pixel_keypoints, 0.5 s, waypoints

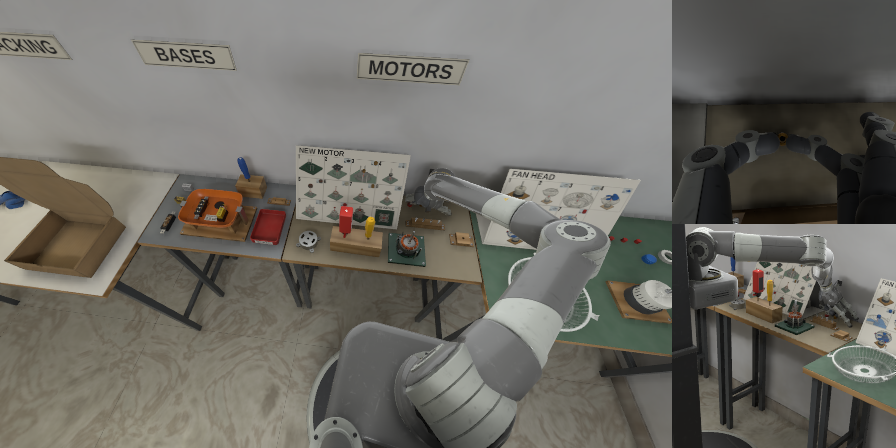R 373 -90 1133, 11 14 98, 98 15 -14, 7, tips 0 -18 158, 30 105 171, 0 13 160, -30 113 165. Base. Camera 910, 0 -56 -83

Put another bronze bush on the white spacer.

R595447458586459462589459463t500503498i500495503m500495497r500490506 B500500499
